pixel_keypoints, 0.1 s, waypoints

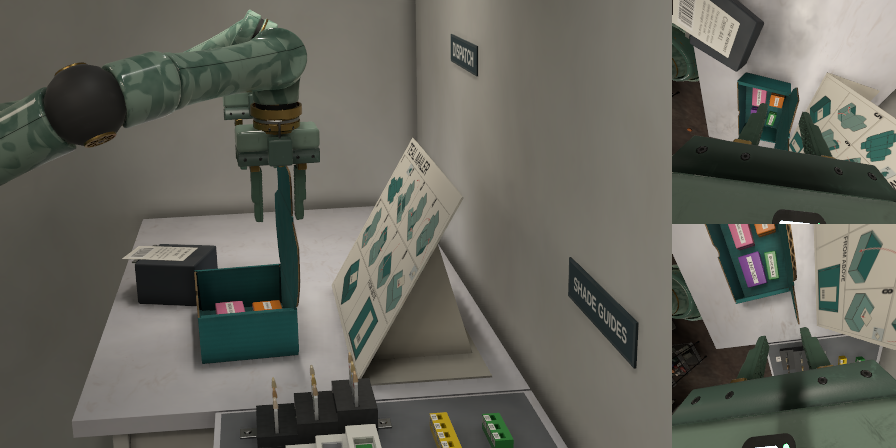R -79 -18 1433, 1 94 33, 99 -6 15, 45. L -129 -106 1747, 5 99 10, 99 -6 15, 45. Base. Camera 610, -3 -96 -27

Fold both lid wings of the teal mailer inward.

R449356517432483513474478512 L429308499452412496415415496 B500500500
